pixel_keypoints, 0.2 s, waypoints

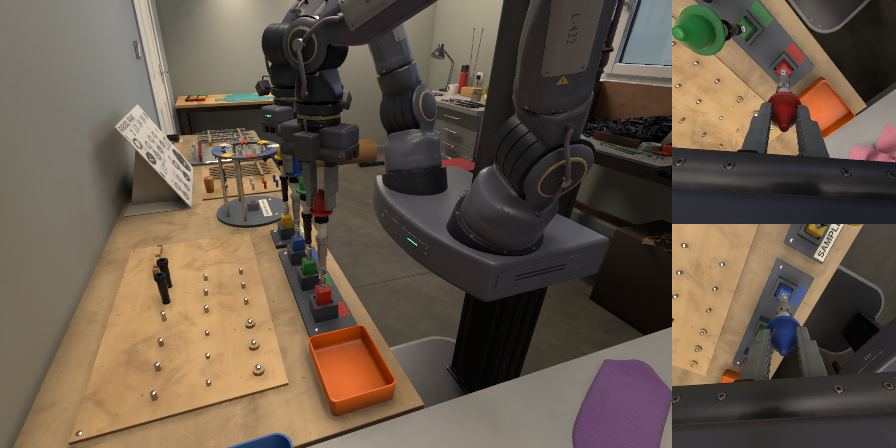R -87 -123 753, 0 89 45, 64 -35 68, 24. L -24 -39 583, 1 89 45, 87 22 -45, 24. Base. Camera 1230, 0 -89 -45

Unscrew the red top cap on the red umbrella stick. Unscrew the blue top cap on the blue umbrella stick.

R454321500455415498460407502 L482350499496463515473462484 B500500500
